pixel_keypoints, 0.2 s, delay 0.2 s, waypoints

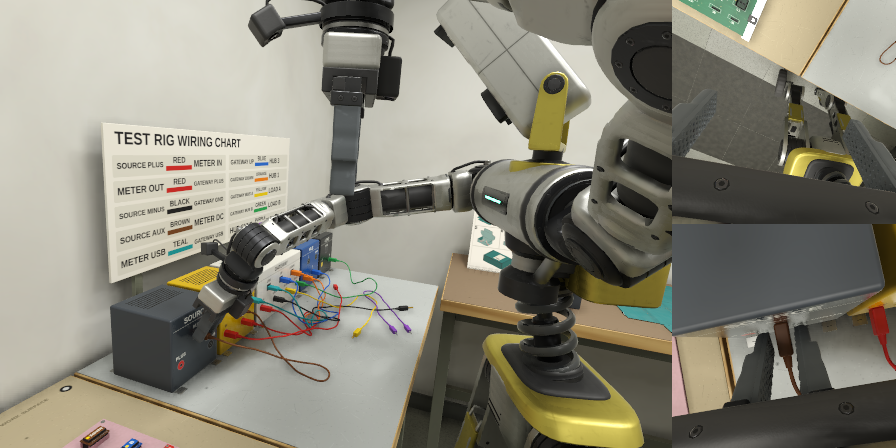R -244 200 723, -52 79 33, 33 -17 93, 20. L 10 -49 392, -6 98 20, 7 -20 98, 110. Base. Camera 453, 6 -98 -20

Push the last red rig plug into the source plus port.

R399582499364658503376647496 L517239499 B500500500
